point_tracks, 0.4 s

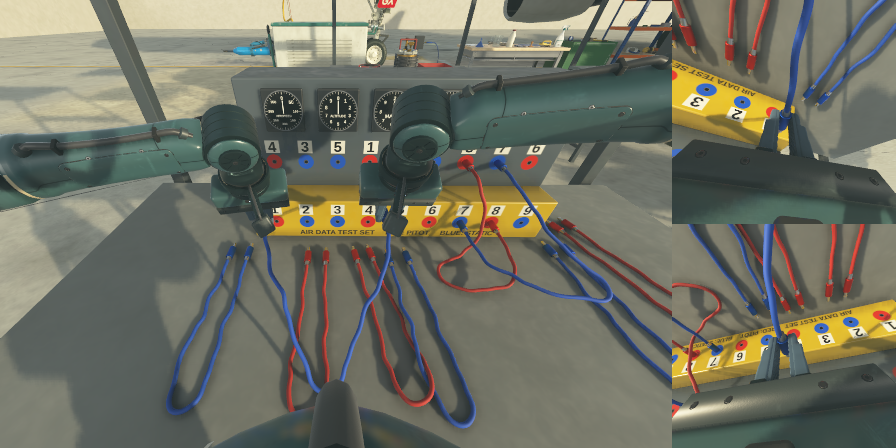R 91 -17 462, 0 43 90, -100 -1 0, 14. L -141 -10 491, -8 43 90, -98 13 -15, 14. Base. Head 0 40. Camera 444, 0 -77 -64
0: (400.2, 174.0, 0.353)
1: (394.1, 213.9, 0.462)
2: (375.6, 213.7, 0.462)
10: (247.7, 181.7, 0.383)
11: (253.0, 218.8, 0.488)
12: (271.1, 216.5, 0.493)
base: (0.000, 0.000, 0.000)
head: (0.001, 0.691)

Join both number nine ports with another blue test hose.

0: (463.7, 138.0, 0.340)
1: (438.4, 187.7, 0.448)
2: (427.0, 187.7, 0.448)
10: (294.9, 139.3, 0.353)
11: (296.1, 187.6, 0.461)
12: (307.3, 187.0, 0.462)
head: (0.000, 0.690)
